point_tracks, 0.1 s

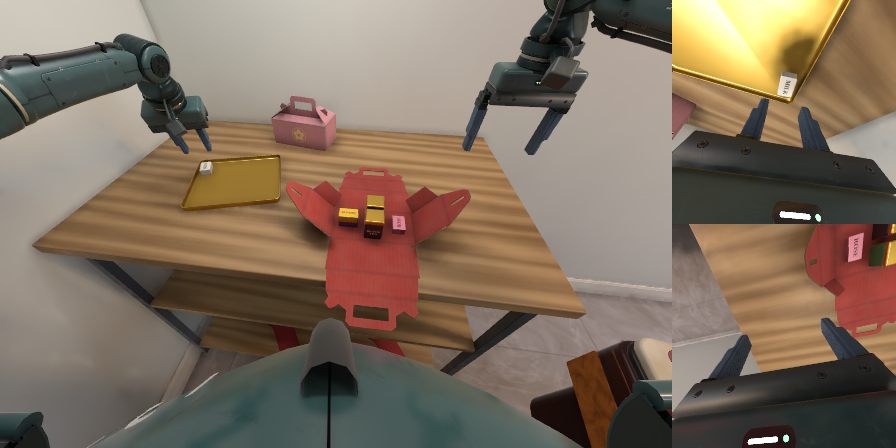R 294 -142 436, 1 69 72, -99 -9 10, 98. L -344 -191 600, -9 41 91, -97 18 -17, 43. Base. Head -1 46. Camera 1178, 0 -69 -72
0: (539.3, 65.9, 0.349)
1: (534.4, 145.5, 0.430)
2: (464.6, 141.5, 0.442)
10: (169.6, 103.8, 0.491)
11: (181.6, 147.0, 0.594)
12: (208.7, 143.9, 0.605)
base: (0.000, 0.000, 0.000)
head: (-0.019, 0.805)

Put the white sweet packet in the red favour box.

0: (539.3, 66.1, 0.349)
1: (534.4, 145.7, 0.430)
2: (464.7, 141.7, 0.442)
10: (173.1, 111.8, 0.502)
11: (184.5, 153.2, 0.606)
12: (211.0, 149.5, 0.617)
